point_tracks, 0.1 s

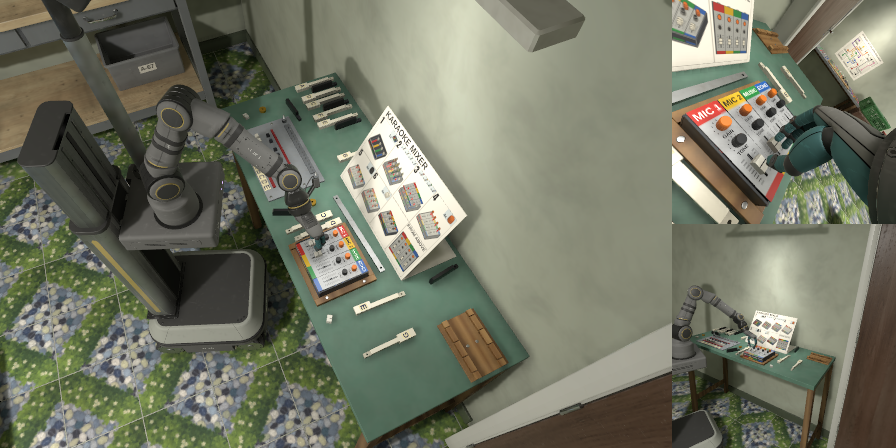R -59 48 1322, -1 52 86, 53 73 -44, 20, tips 13 23 104, 19 56 106, 3 56 106. Base. Camera 1247, 1 -51 -86
0: (313.1, 217.6, 1.219)
1: (310.9, 234.4, 1.330)
2: (318.1, 244.8, 1.313)
3: (0.013, 0.023, 0.104)
4: (0.019, 0.056, 0.106)
5: (0.003, 0.056, 0.106)
base: (0.000, 0.000, 0.000)

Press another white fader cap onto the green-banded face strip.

0: (305.0, 196.0, 1.246)
1: (301.6, 214.1, 1.357)
2: (311.9, 224.0, 1.340)
3: (0.013, 0.020, 0.104)
4: (0.020, 0.059, 0.106)
5: (0.005, 0.059, 0.106)
